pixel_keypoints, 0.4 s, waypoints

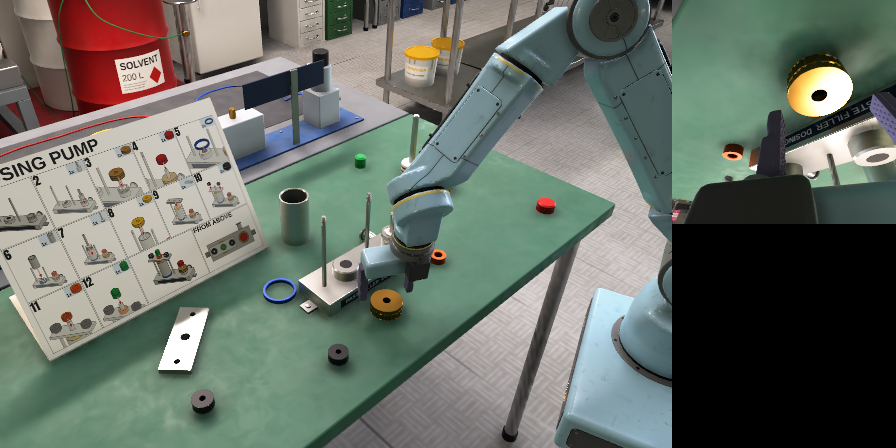R 117 103 949, -2 73 69, -97 15 -19, 69. Base. Camera 693, 0 -80 -59

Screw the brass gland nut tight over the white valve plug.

R573535521586603518543614519 B500500500
